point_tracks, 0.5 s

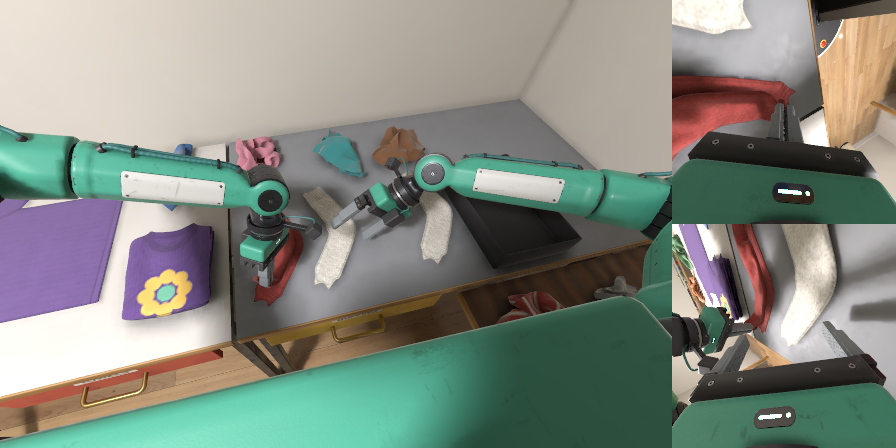R 39 11 647, -72 53 45, 63 23 74, 109. L -147 116 610, -13 84 53, -29 48 -83, 3. Base. Head -12 54. Camera 1413, 0 -59 -81
0: (395.9, 197.1, 0.594)
1: (334.1, 221.0, 0.600)
2: (368.1, 233.7, 0.695)
10: (265.3, 231.1, 0.547)
11: (262.7, 281.5, 0.601)
12: (268.1, 274.5, 0.620)
base: (0.000, 0.000, 0.000)
head: (-0.211, 0.942)

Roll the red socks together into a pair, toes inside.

0: (395.9, 197.1, 0.594)
1: (334.1, 221.1, 0.600)
2: (368.1, 233.7, 0.695)
10: (278.2, 218.0, 0.590)
11: (267.5, 272.7, 0.612)
12: (272.5, 268.5, 0.635)
